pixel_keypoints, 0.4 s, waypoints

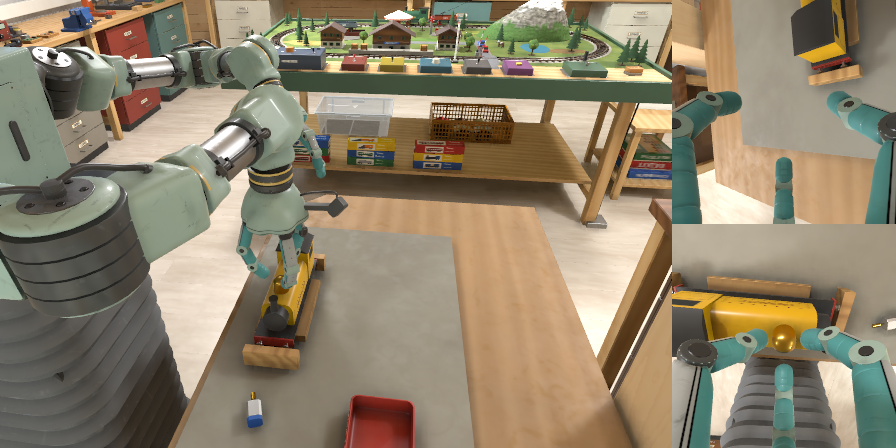R -85 70 708, 1 84 55, -55 46 -70, 34, tips 0 -25 147, 22 13 146, -22 12 147. L -56 -97 864, 42 90 -7, -91 42 0, 83, tips 0 50 147, 43 -25 147, -42 -24 147. Base. Camera 574, -1 -84 -55

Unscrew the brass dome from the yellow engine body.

R439484516455569512435595517t500500500i500500500m500500500 L443337500444440500495403500t500500500i500500499m500499500 B500500500
